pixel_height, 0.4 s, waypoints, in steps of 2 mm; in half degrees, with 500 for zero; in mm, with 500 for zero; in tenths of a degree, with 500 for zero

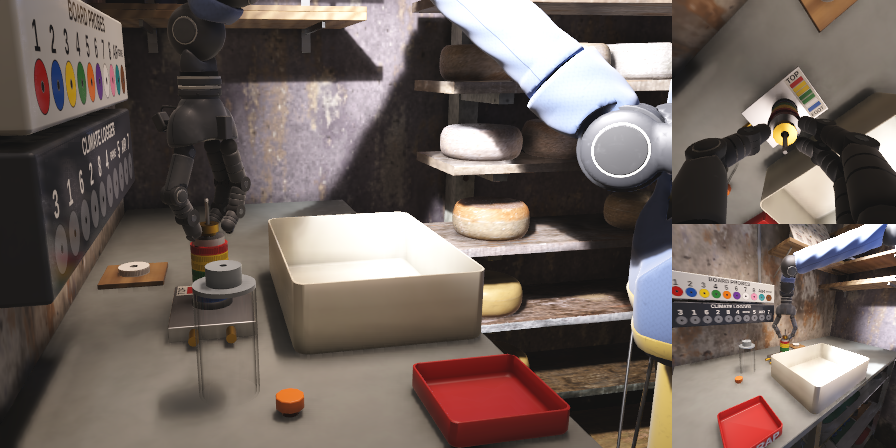R -189 211 868, 0 100 0, 52 0 86, 34, tips 0 -29 177, 15 27 178, -15 27 178. Base. Camera 1222, 0 24 97, 100 1 0

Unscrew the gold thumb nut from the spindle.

R206220505500588500499t500501500i500499500m500500500 B500500500
